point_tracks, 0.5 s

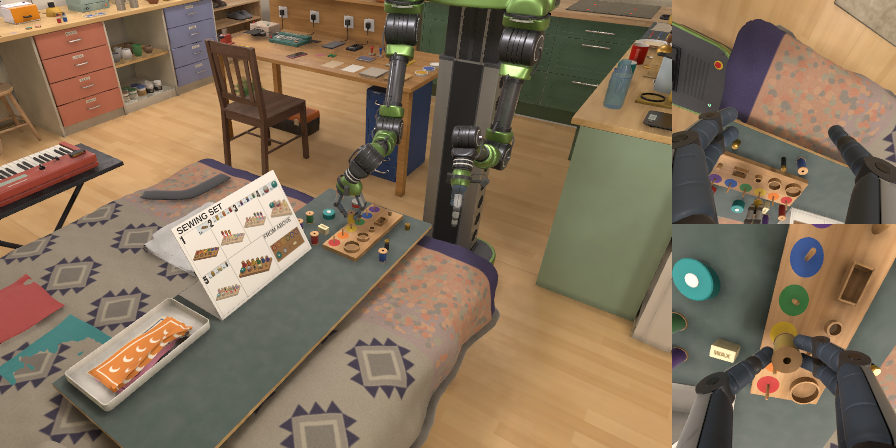R 52 -34 1755, 5 83 55, 97 9 -24, 20, tips 0 -18 144, 12 19 146, -12 19 146. L 381 -39 1586, 0 83 56, -25 54 -80, 100, tips 0 59 146, 12 -58 146, -12 -58 146. Base. Camera 1042, -1 -83 -56
0: (348.4, 183.5, 1.689)
1: (344.2, 212.8, 1.760)
2: (355.3, 213.8, 1.750)
3: (0.000, -0.018, 0.144)
4: (0.012, 0.019, 0.146)
5: (-0.012, 0.019, 0.146)
10: (459.9, 177.6, 1.519)
11: (453.6, 220.9, 1.538)
12: (455.7, 201.2, 1.634)
13: (0.000, 0.059, 0.146)
14: (0.012, -0.058, 0.146)
15: (-0.012, -0.058, 0.146)
base: (0.000, 0.000, 0.000)

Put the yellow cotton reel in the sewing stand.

0: (348.3, 185.4, 1.693)
1: (346.2, 214.7, 1.762)
2: (353.2, 215.3, 1.756)
3: (0.000, -0.004, 0.139)
4: (0.012, 0.006, 0.142)
5: (-0.012, 0.007, 0.142)
10: (459.8, 177.6, 1.519)
11: (453.6, 220.9, 1.538)
12: (455.7, 201.2, 1.634)
14: (0.012, -0.058, 0.147)
15: (-0.012, -0.058, 0.147)
